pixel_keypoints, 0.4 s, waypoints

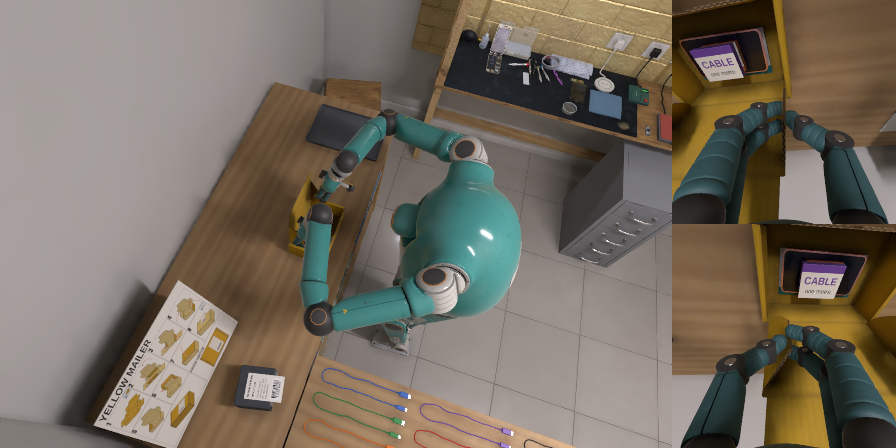R -57 -108 1575, -38 37 84, -24 84 -48, 0, tips 0 -5 144, 12 9 147, -12 4 145. L -123 42 1498, -33 29 90, -51 75 -42, 0, tips 0 7 145, 12 -7 146, -12 -6 146. Base. Camera 1510, 4 -47 -88

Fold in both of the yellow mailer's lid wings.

R495433498483452498482459498t500528481i500473485m500484491 L474499501462518501465511501t500471481i500523488m500520489 B500500500
